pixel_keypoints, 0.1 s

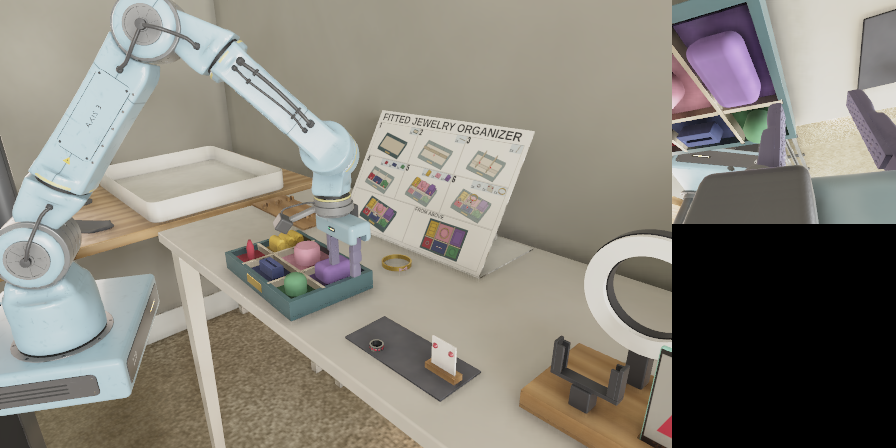R 0 61 889, 5 93 36, 58 27 -77, 51. Camera 481, -5 -93 -37

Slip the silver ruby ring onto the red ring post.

R503470439498561437517579447
